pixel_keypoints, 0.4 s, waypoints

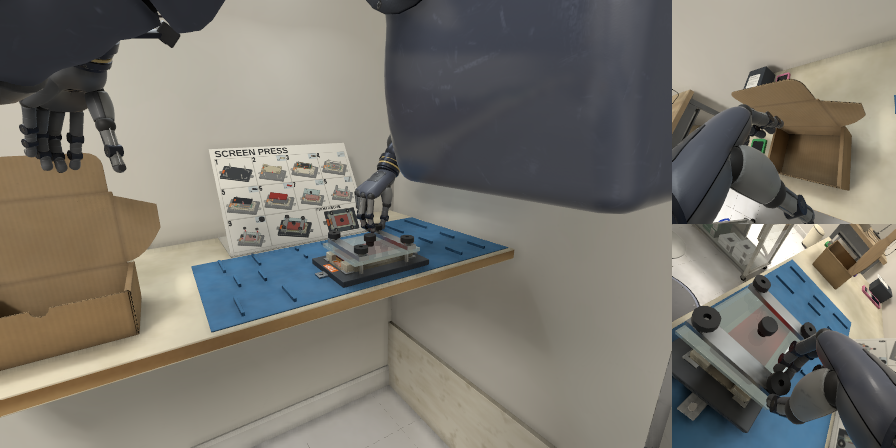R 101 3 831, 3 96 27, -78 19 -59, 24, tips 16 27 125, 24 66 126, 7 65 126, -10 40 66, -22 39 60. L -341 -86 466, 3 96 27, 90 10 -43, 96, tips 15 12 123, 21 -106 124, 4 -106 125, -13 -107 122, -28 -104 102. Camera 301, -3 -96 -27

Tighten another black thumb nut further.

R538429499542499493535502506t504536484i498482494m499483491r500500497l501500497 L236269498282410497234408498
